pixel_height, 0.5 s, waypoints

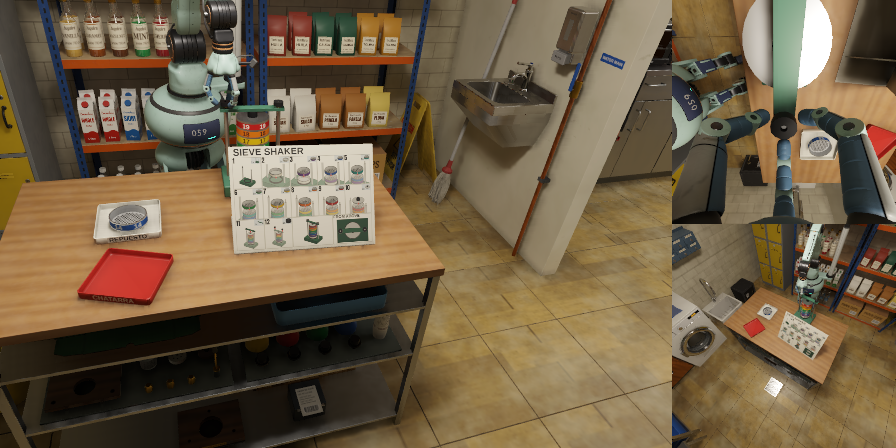R -297 568 1438, -1 100 1, -22 1 -98, 38, tips 0 -27 147, 23 13 146, -24 14 147. Base. Camera 879, 5 57 82, 100 -8 0

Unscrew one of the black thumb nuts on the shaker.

R224100312500635501500t500500500i500500500m500499500 B500500500
